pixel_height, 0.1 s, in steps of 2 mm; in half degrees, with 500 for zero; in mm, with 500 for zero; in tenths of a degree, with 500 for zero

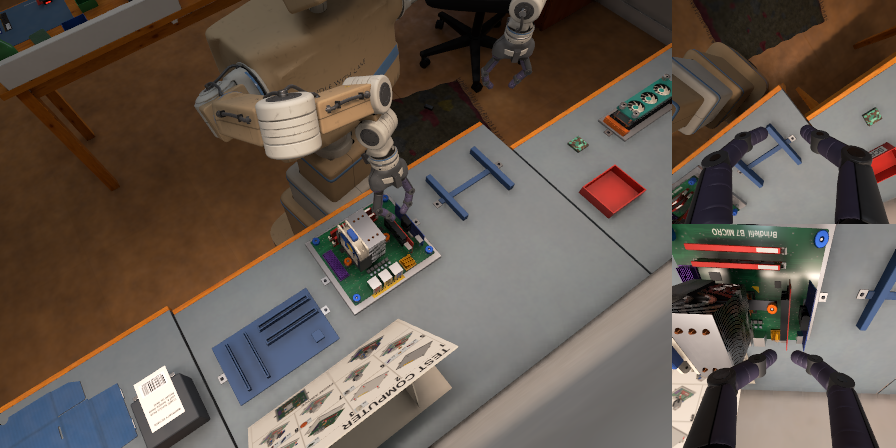R 65 901 503, 18 94 -29, 84 0 55, 15, tips 0 -16 146, 0 16 147. L 353 876 854, 0 100 1, 100 0 -3, 37, tips 0 27 146, 0 -27 146. Base. Camera 1866, -7 88 47, 100 8 0

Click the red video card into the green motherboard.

R396211482500500500499t500500501i500500500 L500083495500500500499t500500499i500500500 B500500500
